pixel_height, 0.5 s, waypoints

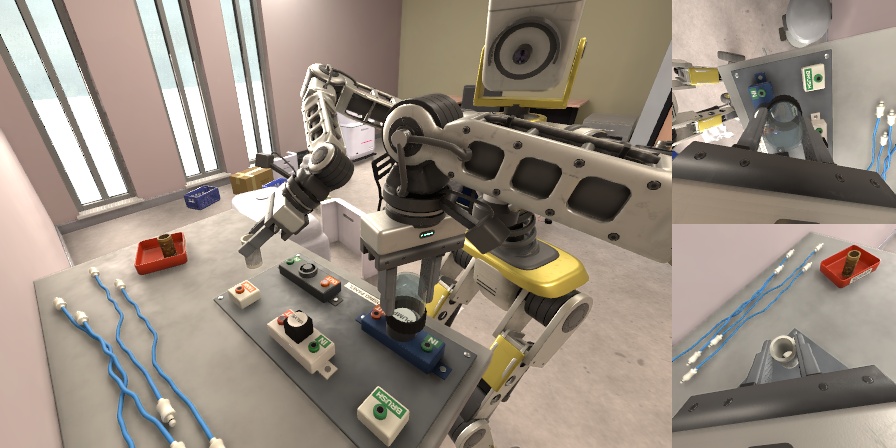R -174 287 474, -76 64 -11, -14 0 99, 29. L 79 269 298, 0 100 0, -93 0 -36, 46. Base. Camera 426, -2 47 88, 100 4 0

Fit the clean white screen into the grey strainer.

R300237119501501499490 L406296157500500500490 B500500500
